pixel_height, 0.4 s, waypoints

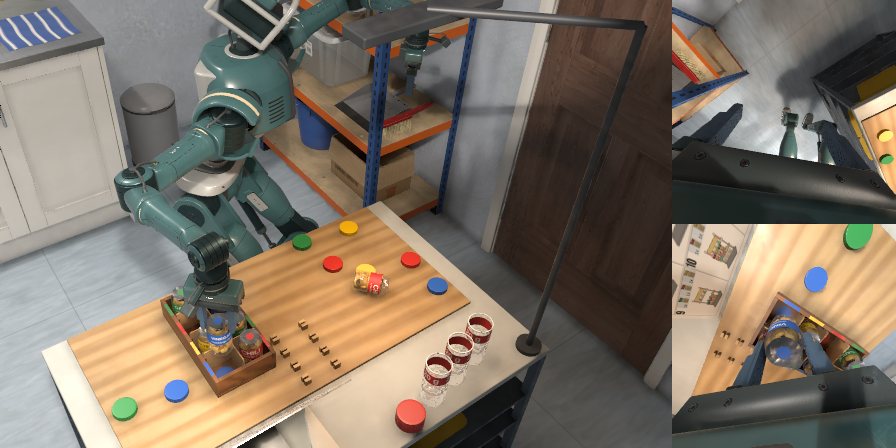R -204 1101 911, 1 100 0, -98 1 17, 50. L 264 1039 1811, 0 100 0, -19 0 -98, 110. Base. Camera 1292, 2 67 75, 100 -4 0

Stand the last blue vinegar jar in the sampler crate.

R220333157500500500497 B500500500
